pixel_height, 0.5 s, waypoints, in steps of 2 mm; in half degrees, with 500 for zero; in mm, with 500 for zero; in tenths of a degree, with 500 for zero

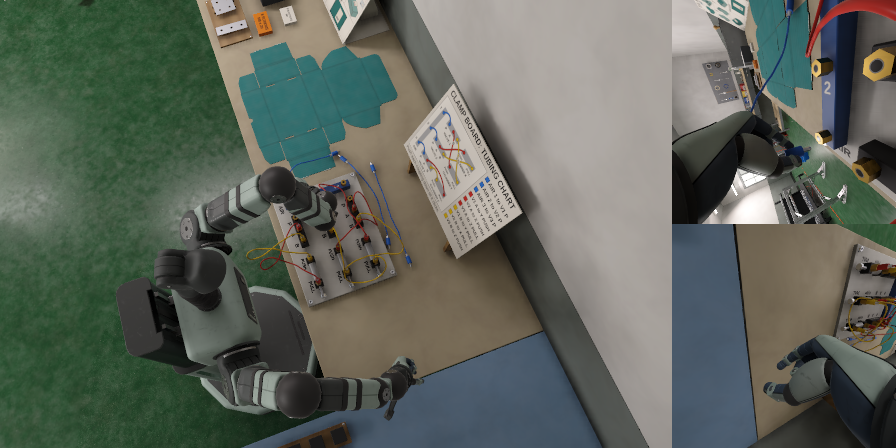R 163 1468 84, 72 67 -14, -43 60 67, 13, tips 13 22 105, 13 58 106, 5 36 62, -8 34 56. L -213 1506 644, -71 69 -9, 12 -1 -99, 4, tips 12 -26 105, 13 -49 106, 6 -37 53, -8 -36 47. Base. Camera 2408, -4 94 34, 100 4 0

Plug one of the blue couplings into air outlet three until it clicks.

R416375470500500500501t500500500i499500500m500500499r500501500 L288195446506500496496t501493498i501507498m500500501r500501501 B500500500
